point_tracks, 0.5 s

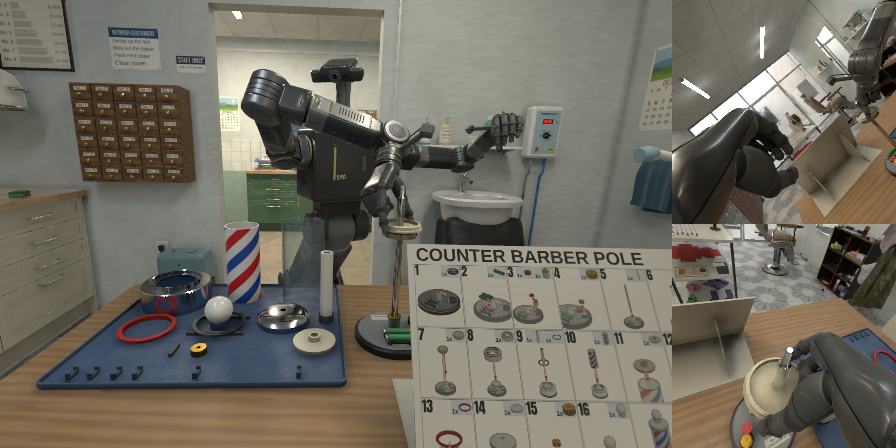R 126 0 668, 29 95 -9, -68 14 -72, 57, tips 16 -3 125, 15 94 126, 6 45 63, -10 43 56, -22 42 50. L 463 -225 923, -24 84 -49, 33 55 77, 16, tips 15 -31 124, 21 -62 125, 4 -62 126, -12 -62 122, -28 -65 109. Base. Camera 397, 2 -98 -22
0: (378.8, 167.9, 0.679)
1: (406.4, 220.3, 0.696)
2: (386.0, 225.6, 0.641)
3: (0.016, -0.003, 0.125)
4: (0.015, 0.094, 0.126)
5: (0.006, 0.045, 0.063)
6: (-0.010, 0.043, 0.056)
7: (-0.022, 0.042, 0.050)
10: (498.7, 114.8, 0.983)
11: (498.6, 148.0, 0.937)
12: (499.2, 138.6, 0.910)
13: (0.015, -0.031, 0.124)
14: (0.021, -0.062, 0.125)
15: (0.004, -0.062, 0.126)
16: (-0.012, -0.062, 0.122)
17: (-0.028, -0.065, 0.109)
base: (0.000, 0.000, 0.000)

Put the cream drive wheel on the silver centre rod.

0: (376.1, 221.4, 0.704)
1: (401.1, 271.5, 0.716)
2: (385.1, 279.0, 0.671)
3: (0.016, 0.013, 0.126)
4: (0.016, 0.077, 0.127)
5: (0.006, 0.045, 0.062)
10: (498.6, 114.8, 0.983)
11: (498.5, 148.0, 0.937)
12: (499.2, 138.6, 0.910)
14: (0.021, -0.063, 0.126)
15: (0.004, -0.063, 0.126)
